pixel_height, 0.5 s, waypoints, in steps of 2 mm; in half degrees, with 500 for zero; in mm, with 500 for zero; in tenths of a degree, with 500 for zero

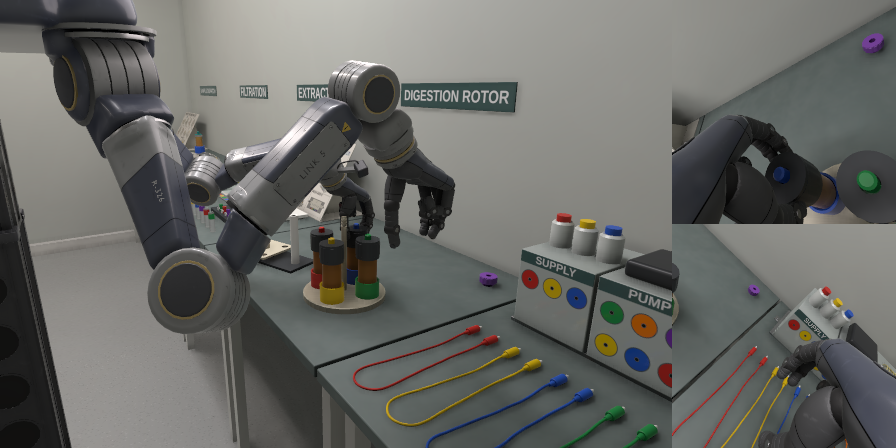R 113 213 655, 0 100 0, 78 0 62, 57, tips 15 10 124, 24 83 125, 6 83 125, -10 40 66, -21 39 60. L 43 327 1026, 0 100 0, -67 0 -74, 44, tips 15 -17 124, 24 -77 125, 6 -76 125, -10 -40 64, -21 -39 58. Base. Camera 1245, 0 29 96, 100 1 0

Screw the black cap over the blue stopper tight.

R411233516500500500499t500500500i501500500m500500500r500500500l500500500 L354238450499532501484t504459486i498523495m499520493r500500494l501500495 B500500500
